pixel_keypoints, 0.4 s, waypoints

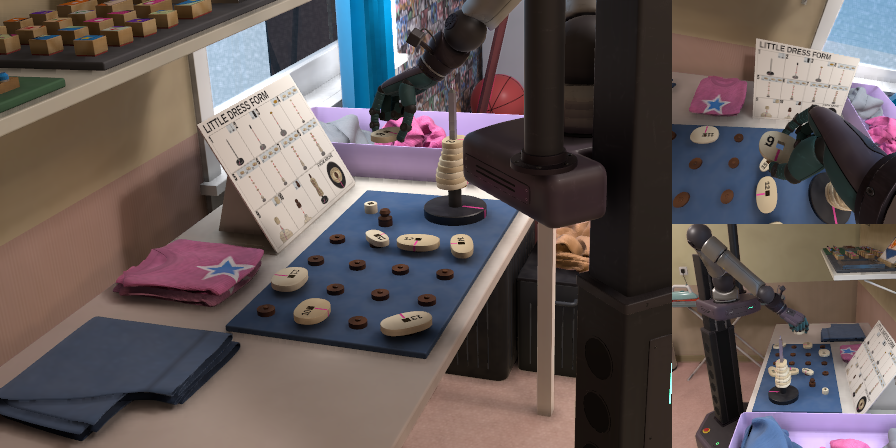R 99 -173 1851, -21 97 8, -72 -21 66, 30, tips 15 15 125, 15 76 125, 6 44 66, -10 41 59, -21 41 53. Base. Camera 783, -7 -93 -37

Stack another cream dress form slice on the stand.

R607193543607284543590282534t500507499i501493499m500500500r500500500l501500500 B500500500
